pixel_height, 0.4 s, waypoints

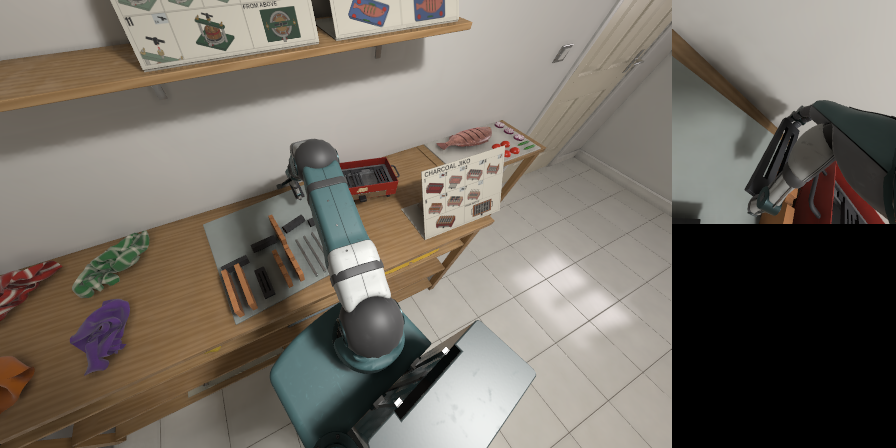R -183 786 797, 5 100 6, -40 -3 91, 96, tips 16 -22 117, 21 114 119, 4 114 122. Base. Head -38 53. Camera 896, 0 80 60, 100 0 0

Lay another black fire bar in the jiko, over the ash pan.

R320173148501517498500t498511504i499487504m500490502
